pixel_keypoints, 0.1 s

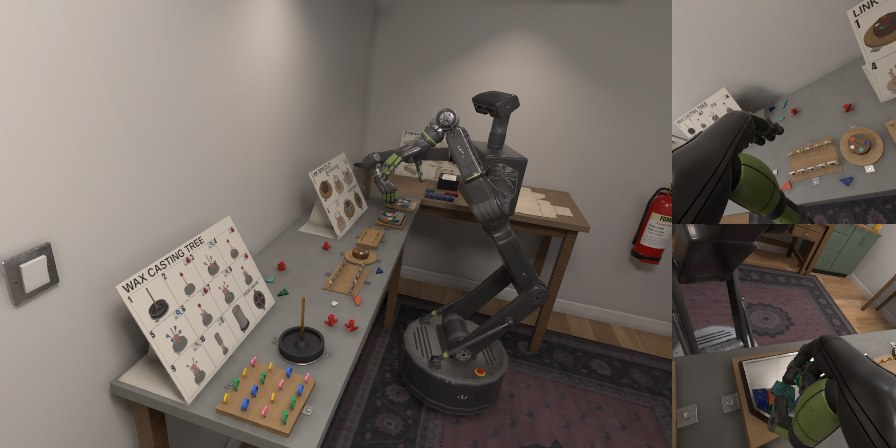R 262 -98 1931, 14 85 50, 51 37 -77, 7, tips 18 31 107, 18 61 108, 6 45 63, -10 43 56, -22 42 51. L 221 -153 1330, -8 91 40, 100 9 -1, 96, tips 15 12 123, 21 -106 124, 4 -106 125, -13 -107 122, -28 -104 102. Base. Camera 736, 7 -91 -40

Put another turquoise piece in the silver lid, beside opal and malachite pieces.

R555437488555470488557471495t500504498i501494497m500500501r499500500l500500500 L571375500 B500500500
